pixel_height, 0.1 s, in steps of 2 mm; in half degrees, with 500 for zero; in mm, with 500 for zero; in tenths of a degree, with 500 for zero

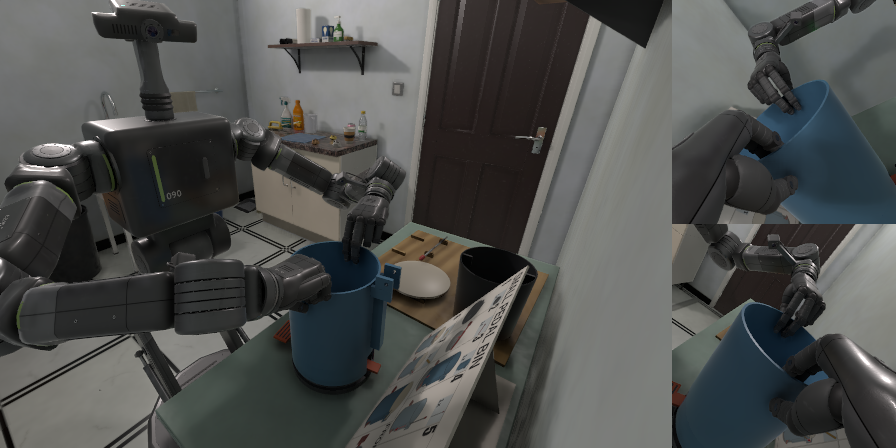R -47 352 418, 20 92 34, 53 -39 75, 0, tips 16 39 124, 25 53 125, 7 53 125, -10 43 56, -22 42 51. L 37 354 567, -19 89 -42, 32 46 83, 0, tips 14 -38 124, 23 -52 124, 4 -54 125, -10 -43 56, -22 -42 51. Base. Camera 1383, 0 44 90, 100 -1 0

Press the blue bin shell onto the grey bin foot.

R307305514501496500500t504529485i495484493m498486492r500499500l500500500 L350257513499497501500t505469484i497514494m500518489r500500500l500500500 B500500500
